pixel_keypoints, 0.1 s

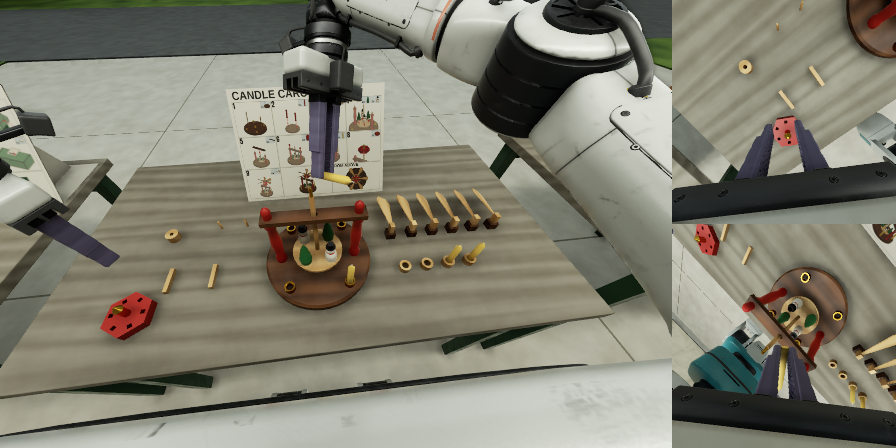R -24 -96 403, -6 93 36, 71 -21 67, 12. L -413 51 388, 1 61 79, 92 30 -25, 35. Base. Head -6 52. Camera 502, 0 -62 -78

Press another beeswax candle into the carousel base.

R491299506471409490481411465 L200440451293523471270509471 B500500500
